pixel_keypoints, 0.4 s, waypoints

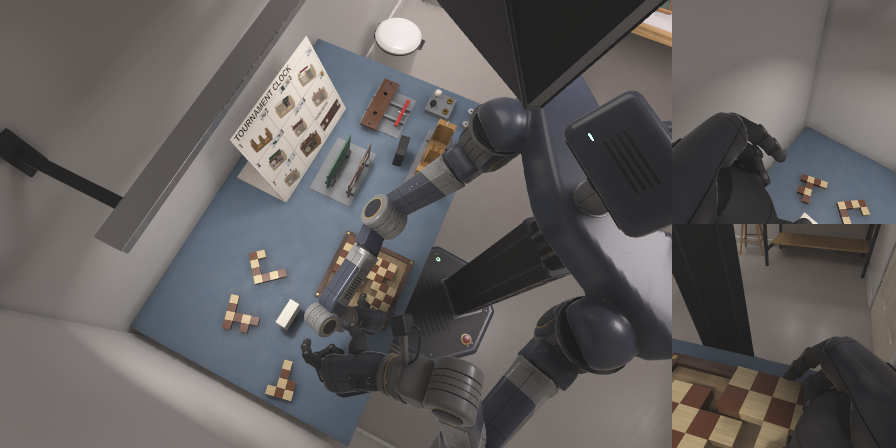R 121 231 1159, 24 -20 95, 89 44 -13, 48, tips 15 3 125, 15 86 125, 7 45 63, -10 43 56, -22 41 51. L -14 191 681, -29 -28 91, 90 -40 17, 39, tips 15 -10 124, 16 -83 125, 6 -44 74, -10 -40 66, -22 -40 59. Base. Camera 1208, 2 -34 -94

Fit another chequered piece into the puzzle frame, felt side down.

R534643505532611504548624506t502523499i502478498m500500500r500500500l501499500 L514731500507652501474677499t500500500i500500500m500500500r500500500l501500500 B500500500
